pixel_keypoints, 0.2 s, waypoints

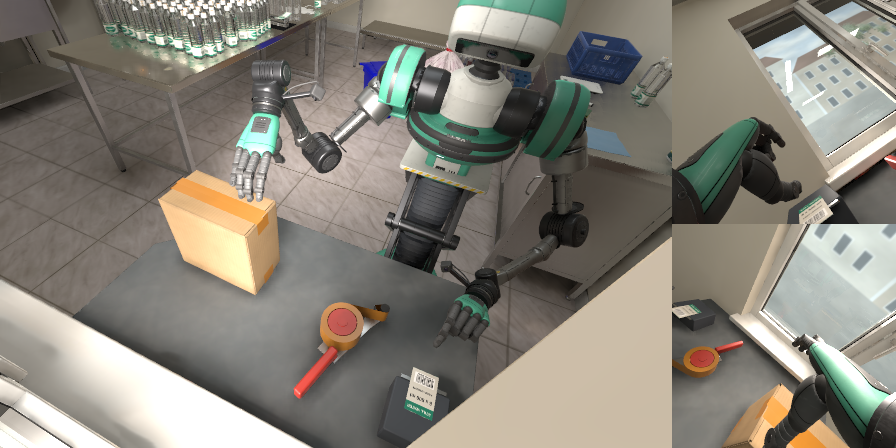R -140 -90 684, -2 80 60, -17 59 -79, 96, tips 15 -37 107, 21 130 107, 4 131 108, -13 131 104, -30 124 84. L 215 239 657, -65 73 -20, 20 43 88, 37, tips 15 -11 124, 15 -82 125, 6 -43 75, -10 -40 66, -21 -39 60. Base. Camera 792, 8 -69 -72

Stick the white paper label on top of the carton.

R428355500t500500500i500499501m500500499r500500500l500500499 L629619546598684542599682553t500496500i500505500m500500500r500500500l500500500 B500500500
